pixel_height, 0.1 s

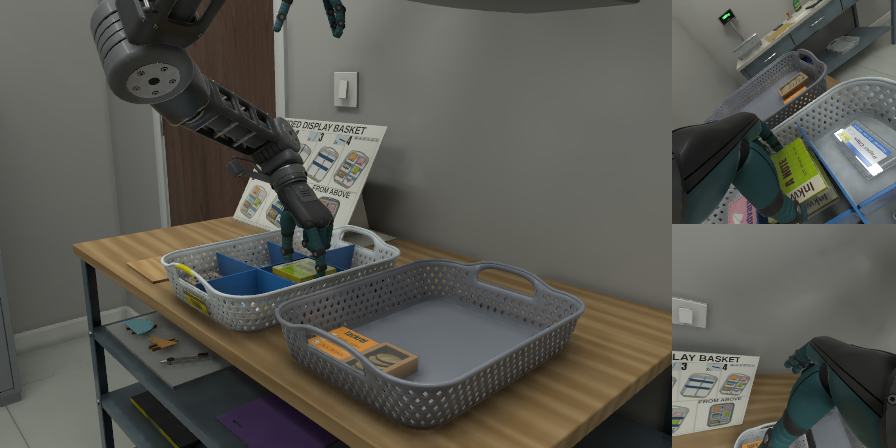R -56 -96 1184, -7 100 6, 99 7 14, 96, tips 15 -12 123, 21 106 124, 4 106 125, -13 107 122. L -52 304 908, 0 100 -1, -65 0 76, 50, tips 15 -2 125, 15 -90 126, 6 -45 63, -10 -42 56. Base. Camera 367, 0 25 97, 100 0 0

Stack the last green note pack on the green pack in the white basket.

R306027463 L304276043500500500485t501484500i501515500m500500500r500500500 B500500500
